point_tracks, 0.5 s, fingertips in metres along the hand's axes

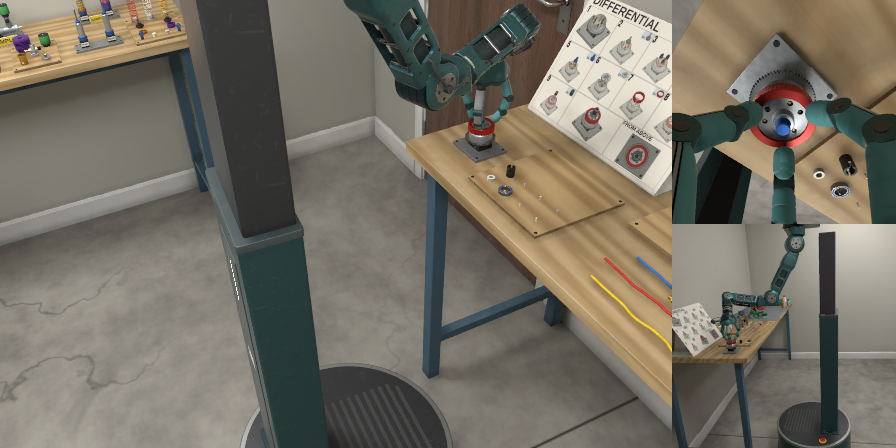R 326 -237 1471, 7 78 62, 61 46 -64, 39, tips 0 -28 152, 24 14 153, -24 14 152. Base. Camera 830, -6 -78 -63
0: (485.5, 66.4, 1.397)
1: (471.6, 111.8, 1.490)
2: (491.6, 121.2, 1.452)
3 thumb: (0.000, -0.028, 0.152)
4 index: (0.024, 0.014, 0.153)
5 middle: (-0.024, 0.014, 0.152)
base: (0.000, 0.000, 0.000)

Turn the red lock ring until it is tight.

0: (485.4, 68.0, 1.400)
1: (481.8, 111.4, 1.497)
2: (480.5, 124.6, 1.452)
